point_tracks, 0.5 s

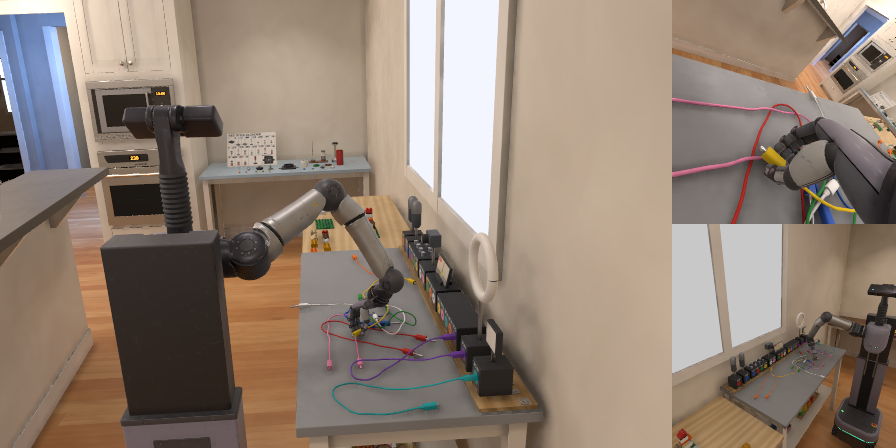R 66 312 1575, -8 98 18, -67 -19 71, 19, tips 12 24 104, 18 55 105, 4 55 105, -11 55 102. Base. Camera 1582, -4 -96 -29
0: (360.9, 290.2, 1.553)
1: (362.0, 331.4, 1.561)
2: (352.8, 327.1, 1.589)
3: (0.012, 0.024, 0.104)
4: (0.018, 0.055, 0.105)
5: (0.004, 0.055, 0.105)
6: (-0.011, 0.055, 0.102)
base: (0.000, 0.000, 0.000)

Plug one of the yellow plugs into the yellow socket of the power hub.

0: (360.7, 289.8, 1.553)
1: (359.6, 330.0, 1.568)
2: (354.8, 327.8, 1.582)
3: (0.013, 0.029, 0.104)
4: (0.018, 0.048, 0.105)
5: (0.004, 0.048, 0.105)
6: (-0.011, 0.045, 0.102)
